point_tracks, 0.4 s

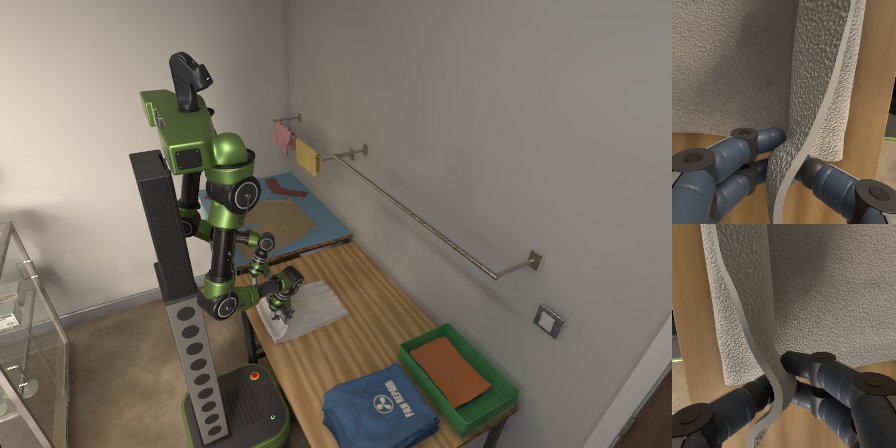R -222 397 1685, 5 72 70, 87 -38 32, 0, tips 0 -4 141, 12 6 144, -12 6 144. L -325 295 1840, 19 85 49, -87 38 -32, 0, tips 0 3 140, 12 -7 144, -12 -7 144. Base. Camera 1349, 3 -84 -54
0: (278.3, 300.1, 1.602)
1: (280.5, 317.7, 1.682)
2: (284.8, 315.5, 1.688)
3: (0.000, -0.004, 0.141)
4: (0.012, 0.006, 0.144)
5: (-0.012, 0.006, 0.144)
10: (257.5, 266.0, 1.781)
11: (262.8, 287.6, 1.837)
12: (266.8, 285.8, 1.843)
13: (0.000, 0.003, 0.140)
14: (0.012, -0.007, 0.144)
15: (-0.012, -0.007, 0.144)
base: (0.000, 0.000, 0.000)

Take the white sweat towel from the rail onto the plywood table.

0: (291.3, 302.4, 1.643)
1: (289.4, 320.8, 1.716)
2: (293.6, 319.1, 1.724)
3: (0.000, 0.020, 0.125)
4: (0.012, -0.014, 0.133)
5: (-0.012, -0.014, 0.133)
10: (269.1, 268.7, 1.823)
11: (270.6, 290.9, 1.872)
12: (274.6, 289.5, 1.880)
13: (0.000, -0.018, 0.127)
14: (0.012, 0.014, 0.133)
15: (-0.012, 0.014, 0.133)
